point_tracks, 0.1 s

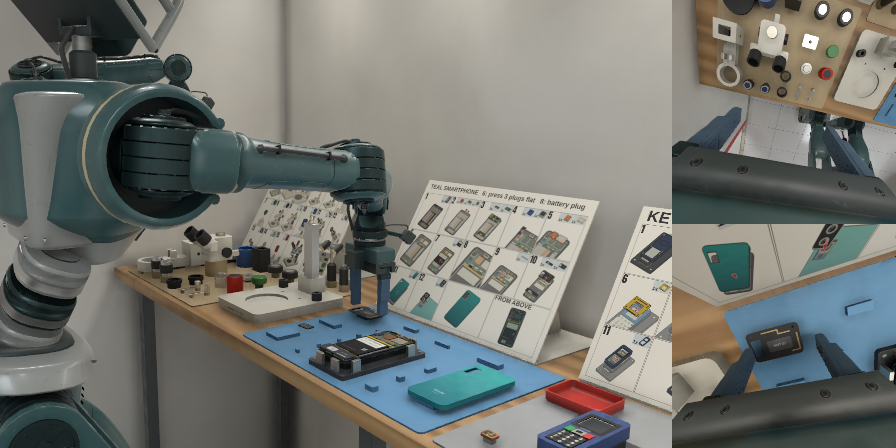R 66 160 1351, -1 99 16, 54 14 -83, 82. L -358 -144 1549, -1 99 17, 60 14 -79, 110. Base. Camera 415, 1 -99 -17
0: (368.6, 243.9, 1.332)
1: (353.5, 296.9, 1.393)
2: (382.8, 308.9, 1.308)
10: (177.7, 107.3, 1.529)
11: (191.7, 162.1, 1.498)
12: (168.0, 158.4, 1.600)
base: (0.000, 0.000, 0.000)

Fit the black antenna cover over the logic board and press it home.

0: (367.2, 244.4, 1.343)
1: (351.5, 297.1, 1.404)
2: (381.8, 308.7, 1.321)
10: (177.7, 107.2, 1.528)
11: (191.7, 162.1, 1.497)
12: (168.0, 158.4, 1.600)
